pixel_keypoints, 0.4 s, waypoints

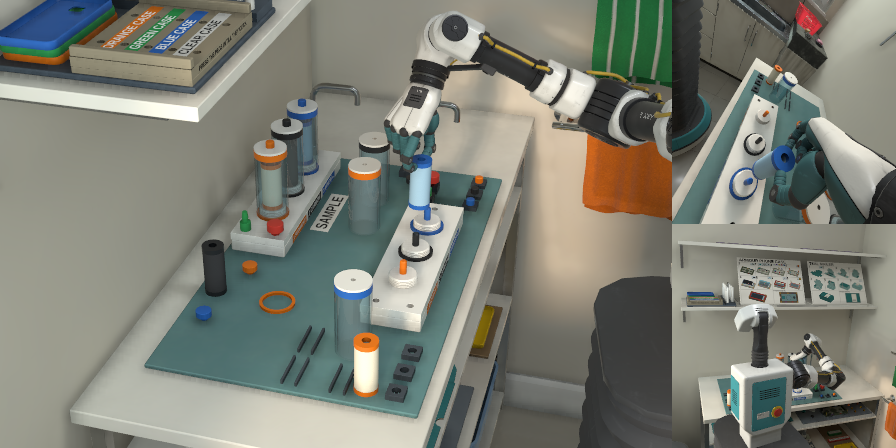R 140 -97 1911, 2 87 49, -51 43 -74, 19, tips 17 23 107, 17 69 108, 7 45 62, -10 43 56, -22 42 51. Base. Camera 1889, -1 -86 -51

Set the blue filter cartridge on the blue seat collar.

R590315509592406506586415511t501505498i501494498m500499501r500500500l500500500 B500500500
